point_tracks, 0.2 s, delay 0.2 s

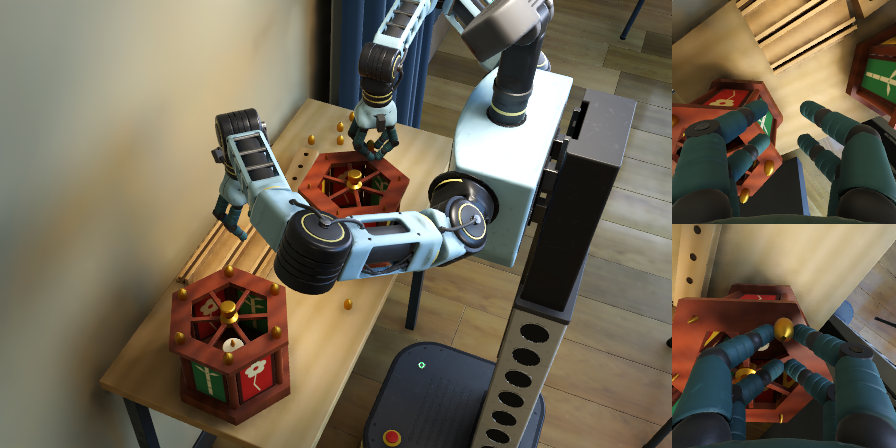R 78 -156 1625, -3 68 73, 98 -12 15, 13, tips 19 -15 131, 19 14 131, -19 8 128, -19 -8 129. L -164 -2 1424, -2 68 73, 78 -44 44, 28, tips 18 22 131, 19 -22 131, -19 -22 131, -19 22 131. Base. Camera 1285, 2 -68 -73
0: (375.4, 103.6, 1.537)
1: (364.1, 149.8, 1.622)
2: (379.3, 148.1, 1.627)
3: (0.019, -0.015, 0.131)
4: (0.019, 0.014, 0.131)
5: (-0.019, 0.008, 0.128)
6: (-0.019, -0.008, 0.129)
10: (242.1, 174.7, 1.336)
11: (257.1, 216.4, 1.434)
12: (235.5, 227.7, 1.413)
13: (0.018, 0.022, 0.131)
14: (0.019, -0.022, 0.131)
15: (-0.019, -0.022, 0.131)
16: (-0.019, 0.022, 0.131)
base: (0.000, 0.000, 0.000)

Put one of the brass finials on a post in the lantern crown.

0: (375.8, 105.9, 1.539)
1: (367.5, 151.6, 1.625)
2: (376.8, 150.6, 1.628)
3: (0.019, -0.010, 0.129)
4: (0.019, 0.008, 0.128)
5: (-0.019, 0.008, 0.129)
10: (242.0, 174.8, 1.336)
11: (256.9, 216.5, 1.434)
12: (235.5, 227.8, 1.413)
